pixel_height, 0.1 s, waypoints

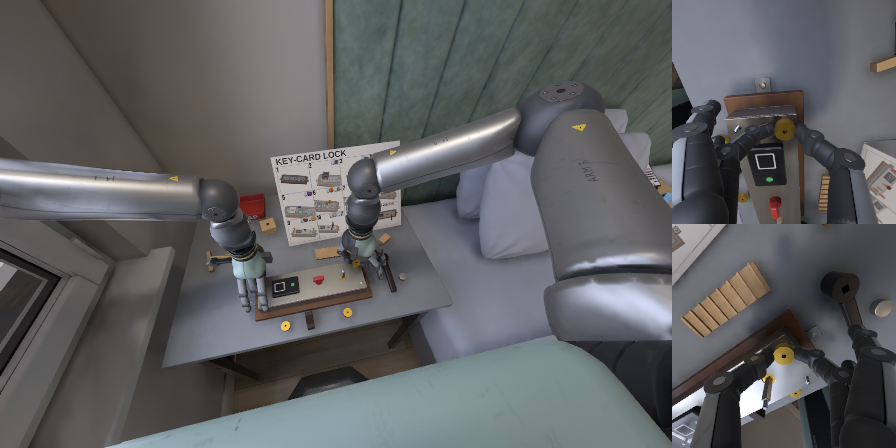R 62 586 341, 1 100 0, 95 -1 -32, 19, tips 0 -19 144, 23 78 145, 0 17 146, -23 77 145. L -210 586 283, 0 100 0, -5 0 100, 18, tips 0 20 144, 23 -77 145, 0 -16 146, -23 -79 145. Base. Camera 657, 0 77 64, 100 0 0

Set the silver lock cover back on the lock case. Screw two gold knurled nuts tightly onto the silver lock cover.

R356261071500573500486t500510496i500500500m500485495r500501500 L260279070500575500485t500491497i500500500m500514494r500500500 B500500500
